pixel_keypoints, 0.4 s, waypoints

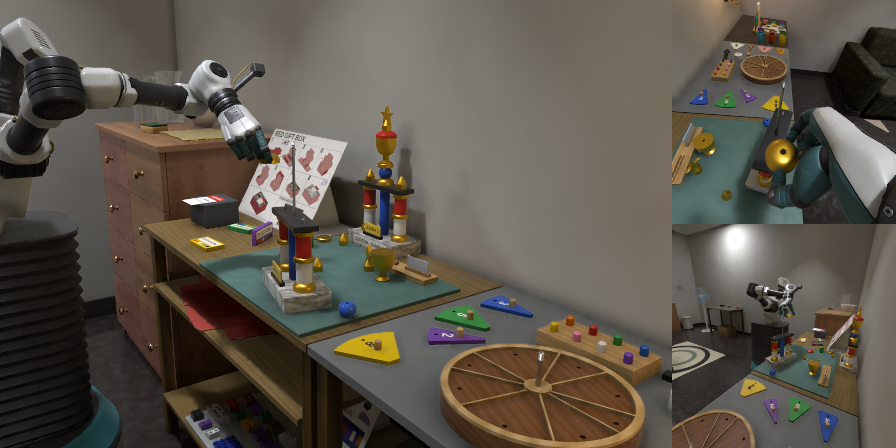R -142 -131 1274, 45 82 36, 28 25 -93, 24, tips 16 20 107, 17 73 108, 6 45 63, -10 43 56, -22 42 51. Base. Camera 1210, 0 -96 -27

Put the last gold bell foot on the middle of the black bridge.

R424284442455363429454366438t501508498i501493498m500500500r500500500l501499501 B500500500
